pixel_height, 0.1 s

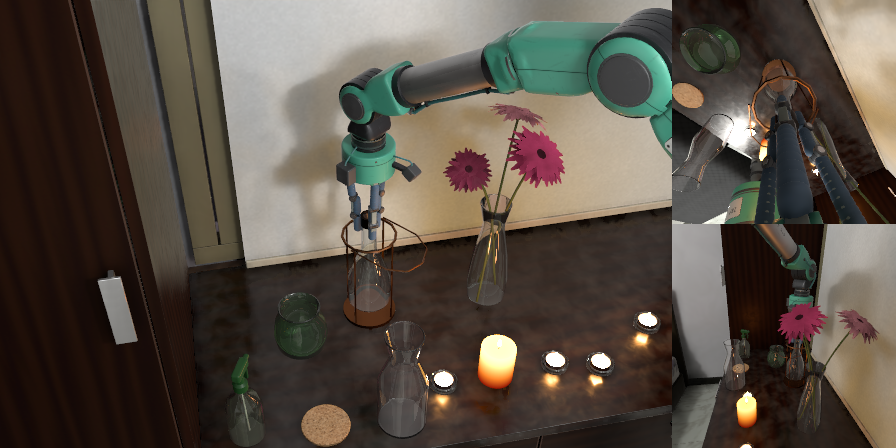R 36 1055 1250, 0 100 0, -27 0 96, 29. Camera 1293, -2 64 77, 100 3 0

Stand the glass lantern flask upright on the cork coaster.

R368205288500500500471
